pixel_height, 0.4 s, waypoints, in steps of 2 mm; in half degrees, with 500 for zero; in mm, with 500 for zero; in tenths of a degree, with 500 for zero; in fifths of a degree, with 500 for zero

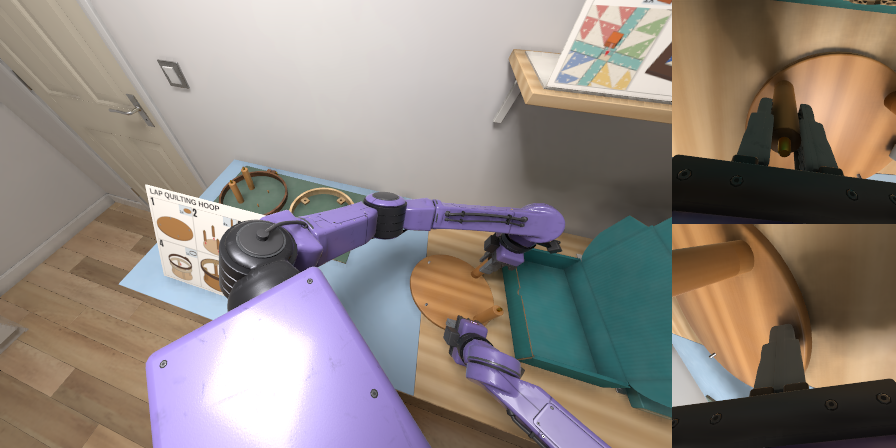R 320 655 142, 17 81 55, -24 58 -78, 0. L 442 600 294, 0 100 0, -38 0 -93, 24. Base. Head 58 54. Camera 1532, 0 80 59, 100 0 0

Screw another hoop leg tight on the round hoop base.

R452324436499500500501 L485264466500502500511 B500500500 E500500
